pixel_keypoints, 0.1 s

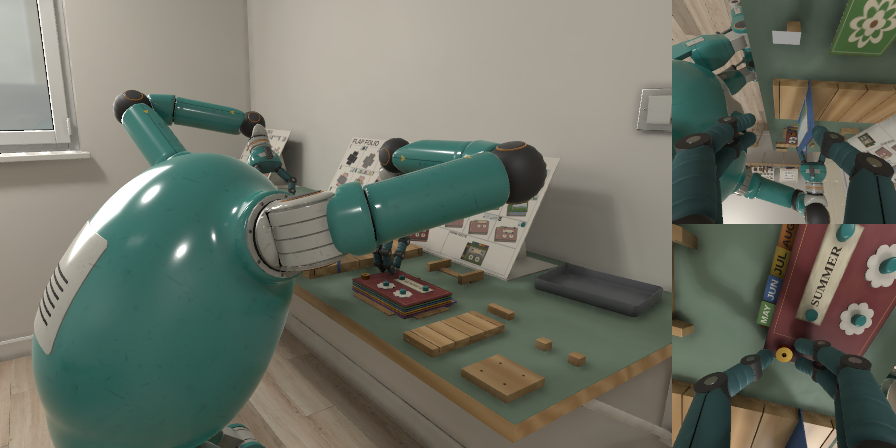R 122 87 1053, -1 97 25, -60 19 -77, 23, tips 0 -21 145, 12 20 146, -12 19 146. L -150 -65 1238, 33 88 -35, 85 -12 52, 62, tips 0 40 146, 12 -39 147, -12 -39 147. Base. Camera 378, 0 -97 -24

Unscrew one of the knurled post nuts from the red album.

R557478499565555494545561506t500500500i500500500m500500500 L428403500456459501425463498t500500500i500500500m500500500 B500500500
